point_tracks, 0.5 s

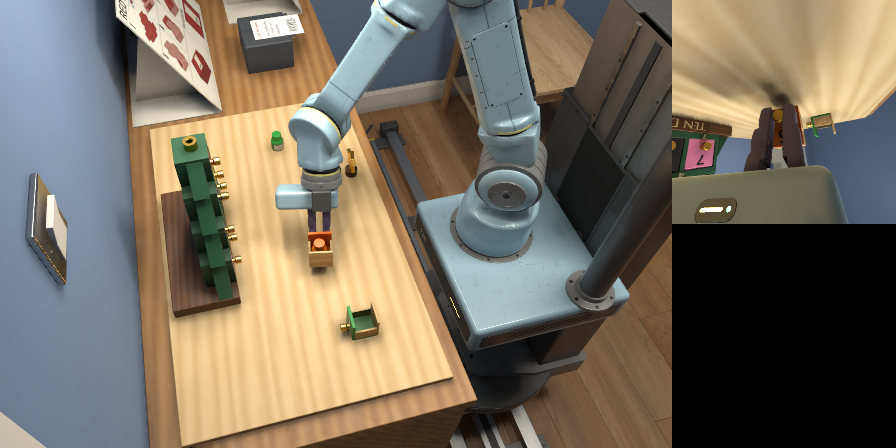R -23 16 1029, 2 91 42, 100 -2 1, 11. Camera 1678, 0 -61 -79
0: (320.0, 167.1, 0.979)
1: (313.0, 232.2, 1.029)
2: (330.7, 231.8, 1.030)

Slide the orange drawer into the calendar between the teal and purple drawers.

0: (320.5, 154.8, 0.959)
1: (305.1, 218.7, 1.013)
2: (316.0, 221.8, 1.009)
